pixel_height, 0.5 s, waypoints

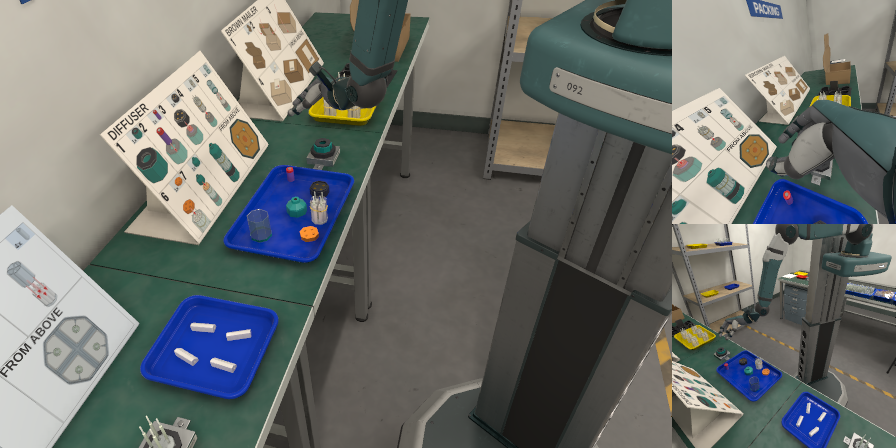R -119 548 1058, -81 57 14, 17 0 98, 16, tips 15 25 124, 16 68 125, 6 44 75. Base. Camera 758, -3 65 76, 100 5 0

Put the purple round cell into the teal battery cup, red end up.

R299151090500500500501t500500500i500500500m500500500 B500500500
